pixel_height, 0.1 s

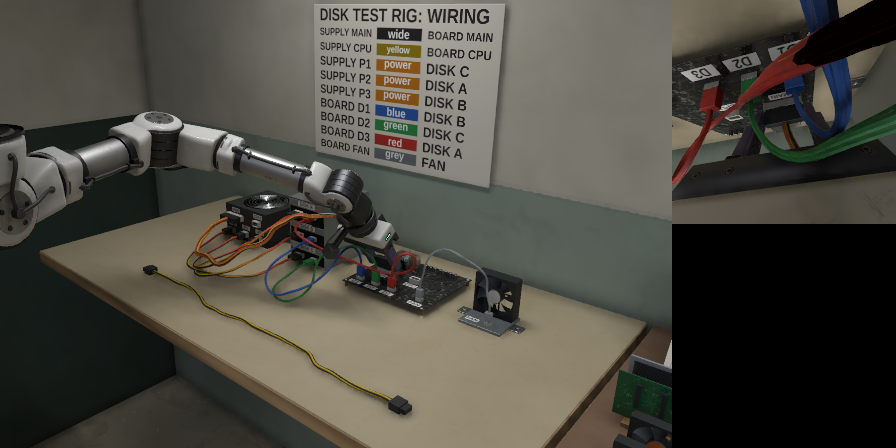R 100 506 1164, 39 81 43, -74 1 67, 54. Base. Camera 549, 0 34 94, 100 0 0

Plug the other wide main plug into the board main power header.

R384268023500500502491 B500500500
